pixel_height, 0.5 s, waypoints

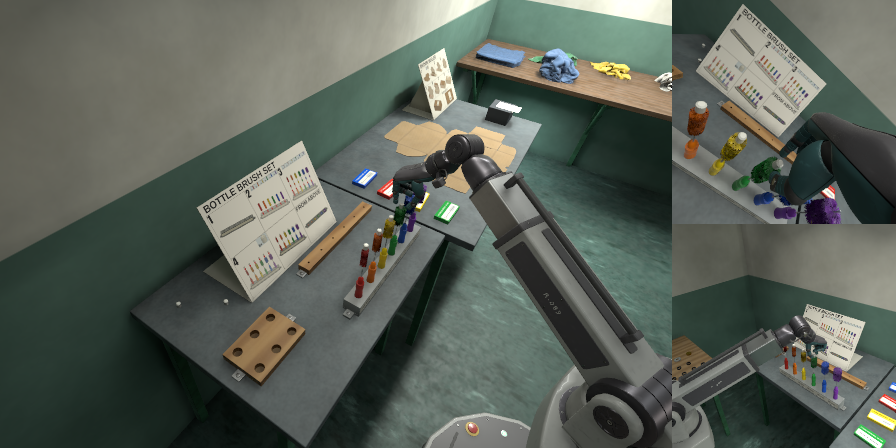R 220 637 816, 0 100 0, -84 0 55, 9, tips 15 29 122, 15 68 123, 6 36 87, -9 31 79, -18 32 71. Base. Camera 874, 4 66 75, 100 -6 0

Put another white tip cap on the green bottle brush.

R402202237500500500493t500505500i501496499m500500500r500500500l500500500 B500500500
